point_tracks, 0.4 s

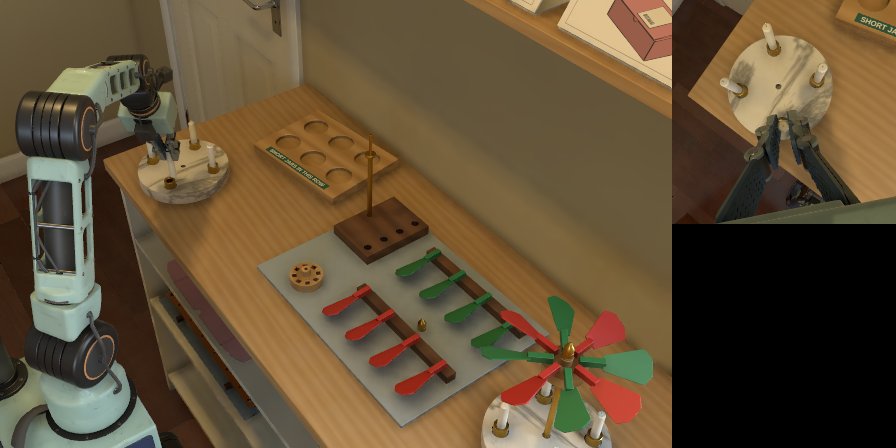R -347 -151 1727, 7 41 91, 99 6 -10, 12. Base. Camera 2019, -2 -75 -67
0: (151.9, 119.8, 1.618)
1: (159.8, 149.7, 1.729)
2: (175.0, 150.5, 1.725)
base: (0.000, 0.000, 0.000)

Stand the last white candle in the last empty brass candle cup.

0: (148.0, 122.7, 1.626)
1: (158.6, 152.1, 1.736)
2: (167.9, 152.6, 1.734)
